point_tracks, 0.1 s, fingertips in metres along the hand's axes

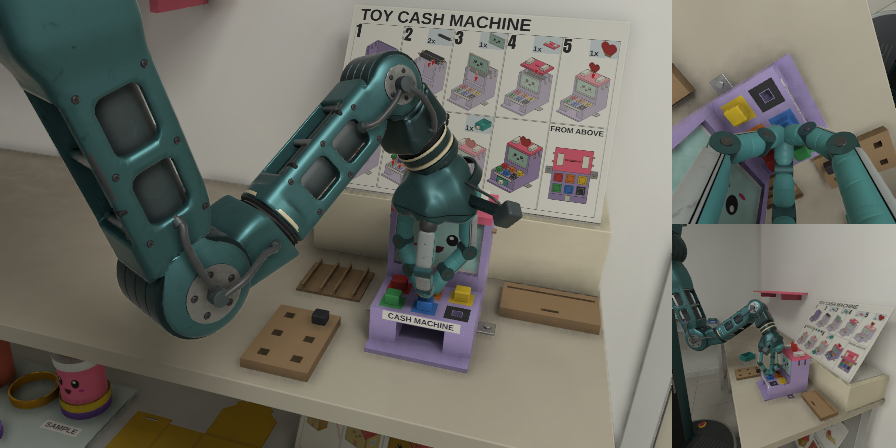R 107 69 749, -3 91 42, -98 6 -20, 0, tips 0 -7 151, 6 4 150, -6 4 151. Base. Camera 456, 3 -91 -42
0: (436.4, 186.7, 0.698)
1: (434.9, 281.9, 0.751)
2: (418.6, 283.3, 0.747)
3 thumb: (0.000, -0.007, 0.151)
4 index: (0.006, 0.004, 0.150)
5 middle: (-0.006, 0.004, 0.151)
base: (0.000, 0.000, 0.000)

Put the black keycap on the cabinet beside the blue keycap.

0: (435.9, 182.7, 0.695)
1: (434.5, 278.5, 0.748)
2: (418.1, 279.9, 0.744)
3 thumb: (0.000, -0.010, 0.153)
4 index: (0.008, 0.005, 0.152)
5 middle: (-0.008, 0.005, 0.153)
base: (0.000, 0.000, 0.001)
